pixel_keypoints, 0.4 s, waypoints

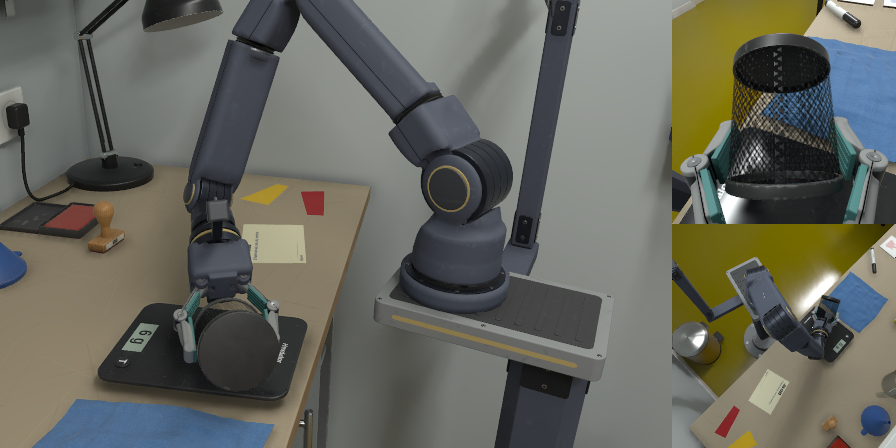R -114 134 748, 23 74 -63, -96 7 -27, 77. Camera 493, 5 -91 -40

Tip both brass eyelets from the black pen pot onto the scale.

R382560505438672496353687497
